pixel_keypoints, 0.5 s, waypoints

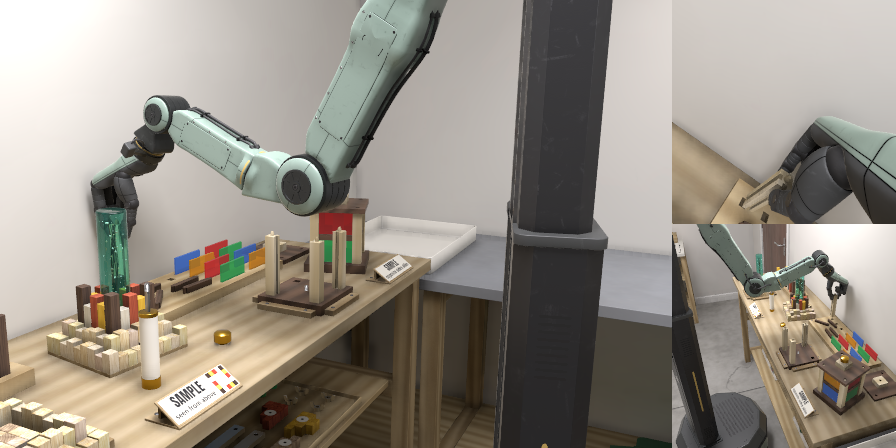R -436 10 1425, -1 98 21, -89 -10 44, 7, tips 20 36 148, 21 71 150, 8 53 82, -13 49 74. Base. Camera 467, 1 -98 -21

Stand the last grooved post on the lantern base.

R325384518332473519324471517t502513497i502488496m500501495r500502495 B500500500
